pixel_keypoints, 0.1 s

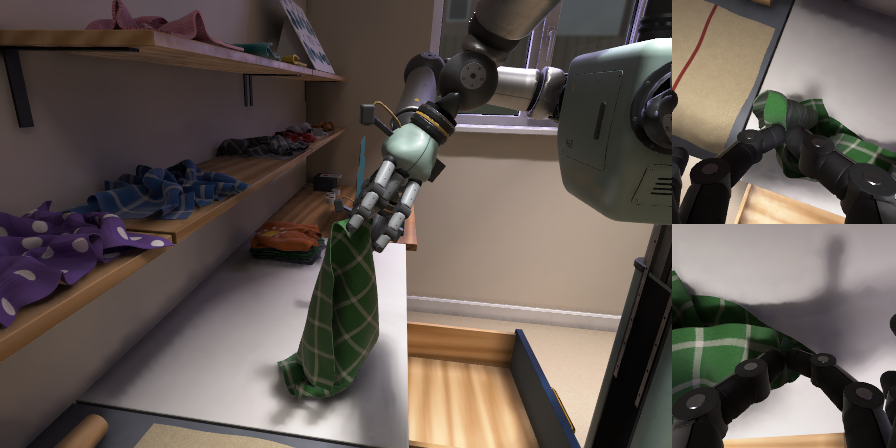R 32 97 852, -41 84 35, 17 -31 94, 0, tips 0 -9 145, 23 78 145, 0 8 147, -23 78 145. L 34 -14 579, -62 76 19, -11 -33 94, 0, tips 0 10 145, 23 -78 145, 0 -6 148, -23 -77 145. Base. Camera 1268, 2 -95 -32

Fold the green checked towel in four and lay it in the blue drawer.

R544476515517547511518540518t500532478i500500500m500452461r500501500 L575383494521477499523483499t500482490i500500500m500529483r500500500 B500500500
